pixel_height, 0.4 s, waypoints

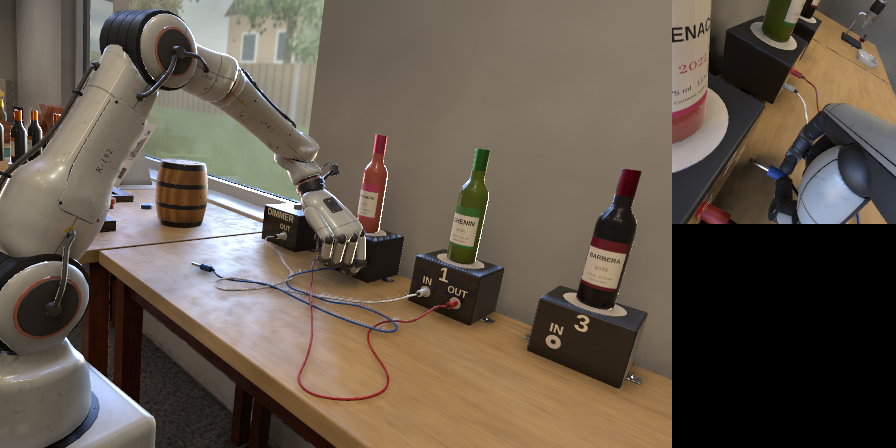R 48 321 949, 6 98 16, 74 7 -67, 0, tips 24 53 154, 26 80 156, 9 64 89, -15 61 79, -31 60 72. Base. Camera 348, 3 21 98, 99 -13 0

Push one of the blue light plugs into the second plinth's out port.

R343270028500499500500t505521490i504481489m500500500r500500500l501500500 B500500500
